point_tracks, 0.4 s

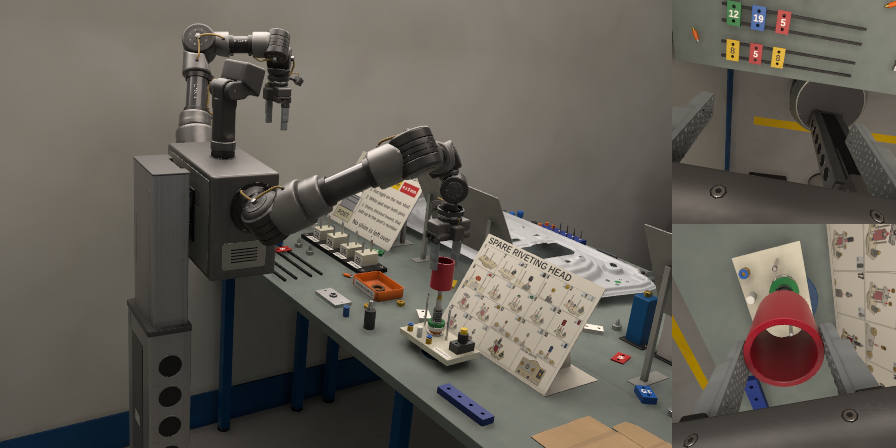R 283 103 2025, -7 95 32, 84 -11 53, 57. L -194 -328 2509, -7 95 32, 47 31 -82, 110. Base. Camera 961, 7 -95 -32
0: (448.5, 219.0, 1.987)
1: (431.4, 264.5, 2.005)
2: (454.2, 260.5, 2.046)
10: (277.0, 84.7, 2.471)
11: (283.6, 125.9, 2.455)
12: (267.2, 117.8, 2.562)
base: (0.000, 0.000, 0.000)

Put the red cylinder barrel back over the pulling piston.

0: (447.8, 226.2, 1.994)
1: (431.6, 271.3, 2.013)
2: (452.8, 267.4, 2.051)
10: (277.1, 84.6, 2.470)
11: (283.7, 125.9, 2.454)
12: (267.2, 117.7, 2.561)
